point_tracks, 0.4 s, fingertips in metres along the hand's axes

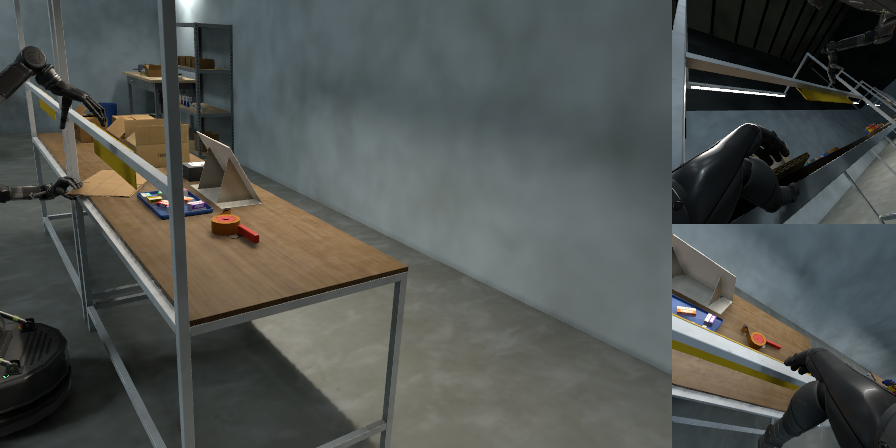R -796 -315 1685, 3 93 36, 94 -15 30, 96, tips 15 -12 123, 21 106 124, 4 106 125, -13 107 122, -28 104 102. L -1178 -142 2418, 84 46 -28, -32 84 43, 39, tips 15 -20 124, 21 -74 125, 4 -75 125, -12 -75 122, -28 -77 109. Base. Camera 1491, 5 -94 -32
0: (73.9, 83.6, 1.643)
1: (61.6, 124.5, 1.668)
2: (101.6, 121.1, 1.703)
3 thumb: (0.015, -0.012, 0.123)
4 index: (0.021, 0.106, 0.124)
5 middle: (0.004, 0.106, 0.125)
6 ring: (-0.013, 0.107, 0.122)
7 little: (-0.028, 0.104, 0.102)
10: (55.2, 179.6, 2.452)
11: (72.9, 197.1, 2.431)
12: (74.4, 185.7, 2.405)
13 thumb: (0.015, -0.020, 0.124)
14 index: (0.021, -0.074, 0.125)
15 middle: (0.004, -0.075, 0.125)
16 ring: (-0.012, -0.075, 0.122)
17 little: (-0.028, -0.077, 0.109)
base: (0.000, 0.000, 0.000)

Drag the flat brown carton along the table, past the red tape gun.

0: (73.6, 83.5, 1.642)
1: (61.3, 124.5, 1.667)
2: (101.4, 121.0, 1.702)
10: (55.0, 179.6, 2.451)
11: (72.8, 196.3, 2.428)
12: (74.0, 186.5, 2.406)
13 thumb: (0.015, -0.025, 0.124)
14 index: (0.021, -0.070, 0.125)
15 middle: (0.004, -0.070, 0.125)
16 ring: (-0.012, -0.070, 0.122)
17 little: (-0.028, -0.071, 0.109)
